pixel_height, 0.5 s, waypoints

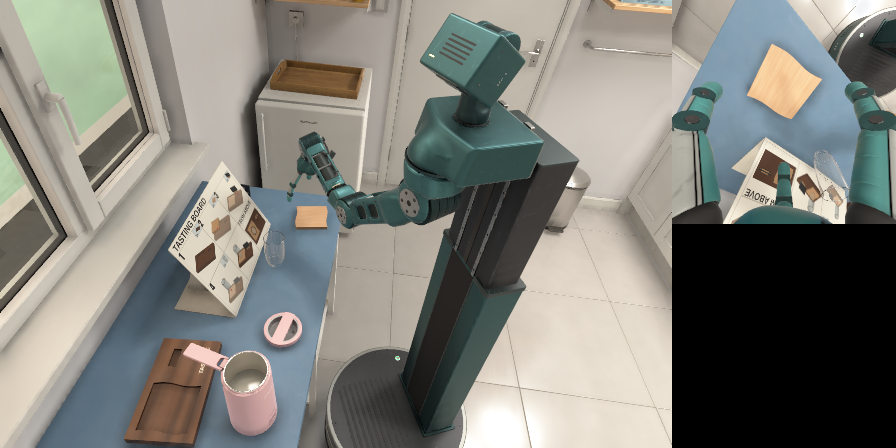R -52 931 1206, 0 100 0, 9 0 -100, 148, tips 0 -84 153, 73 42 153, -73 42 153. Base. Camera 1074, 3 67 74, 100 -4 0

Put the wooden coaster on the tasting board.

R309203078500501500500t500501500i499499500m501499500
